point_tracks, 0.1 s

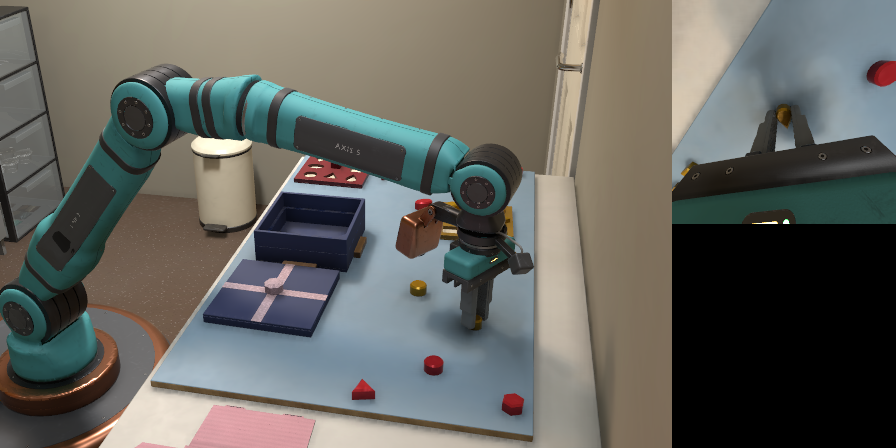R 210 138 1160, 1 89 46, -73 32 -60, 21. Base. Camera 695, -1 -89 -46
0: (479.8, 244.7, 1.105)
1: (482.5, 308.7, 1.173)
2: (465.4, 319.6, 1.148)
base: (0.000, 0.000, 0.000)

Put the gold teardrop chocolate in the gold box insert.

0: (481.0, 234.5, 1.100)
1: (483.2, 299.8, 1.167)
2: (466.7, 309.6, 1.144)
